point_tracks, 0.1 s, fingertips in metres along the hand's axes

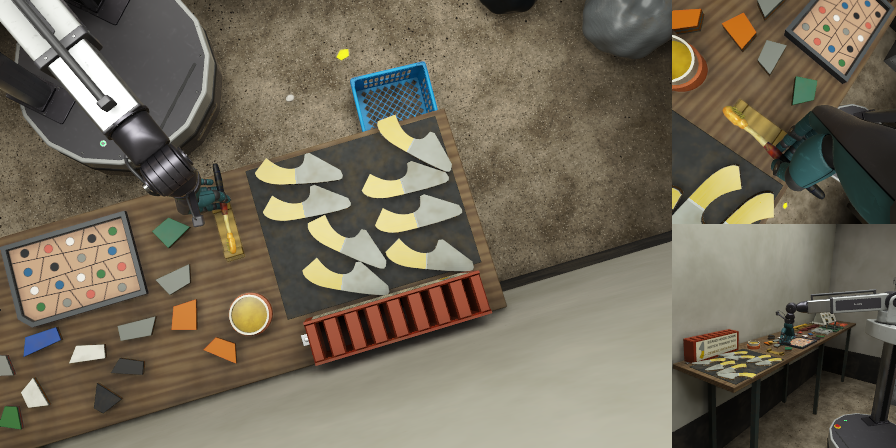R -232 -47 1267, 63 -3 77, -73 31 61, 6, tips 15 38 122, 21 61 122, 5 56 123, -12 56 119, -28 56 107. Base. Camera 2144, 0 -9 -100
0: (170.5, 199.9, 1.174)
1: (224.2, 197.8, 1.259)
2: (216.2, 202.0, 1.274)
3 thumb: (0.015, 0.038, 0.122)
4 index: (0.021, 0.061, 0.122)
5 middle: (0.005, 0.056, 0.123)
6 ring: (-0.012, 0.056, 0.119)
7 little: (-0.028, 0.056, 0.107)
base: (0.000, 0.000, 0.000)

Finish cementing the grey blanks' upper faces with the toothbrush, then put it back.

0: (177.1, 202.1, 1.168)
1: (224.1, 203.0, 1.266)
2: (216.8, 206.8, 1.275)
3 thumb: (0.015, 0.051, 0.116)
4 index: (0.021, 0.057, 0.121)
5 middle: (0.005, 0.046, 0.118)
